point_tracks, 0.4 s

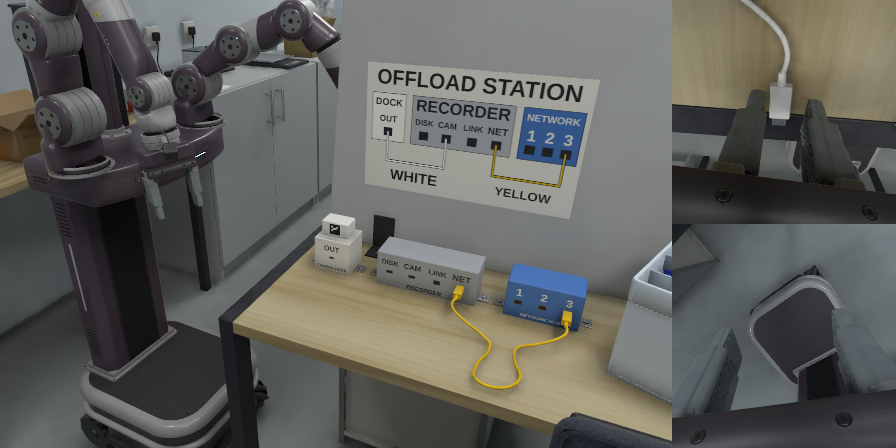R -314 -37 1053, 11 91 41, -79 33 -51, 70. L 62 -70 1390, -6 88 47, -51 38 -78, 29. Base. Camera 588, 0 -90 -44
0: (162.8, 146.3, 1.004)
1: (198.4, 197.6, 1.076)
2: (155.7, 211.7, 1.030)
10: (362.4, 153.1, 1.334)
11: (354.2, 199.5, 1.371)
12: (363.1, 193.1, 1.409)
base: (0.000, 0.000, 0.000)

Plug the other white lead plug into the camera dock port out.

0: (162.6, 146.3, 1.004)
1: (198.3, 197.6, 1.077)
2: (155.5, 211.7, 1.030)
10: (362.4, 160.8, 1.342)
11: (356.8, 204.6, 1.390)
12: (360.4, 201.9, 1.406)
